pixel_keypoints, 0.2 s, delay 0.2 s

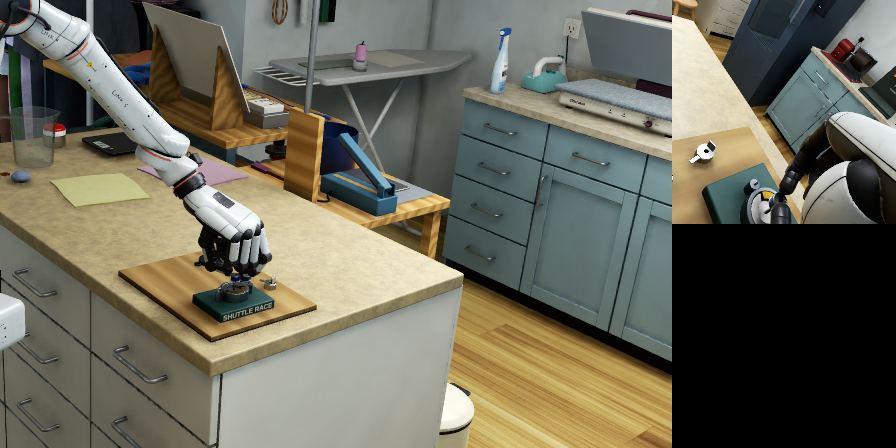R -195 105 1839, -2 94 34, 96 11 -25, 3, tips 25 48 155, 26 82 157, 9 63 94, -15 59 84, -31 58 76. Base. Camera 862, 10 -93 -36

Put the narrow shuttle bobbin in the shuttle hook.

R399494501395579500403581501t501504499i500497498m500500500r500500500l501500501 B500500500
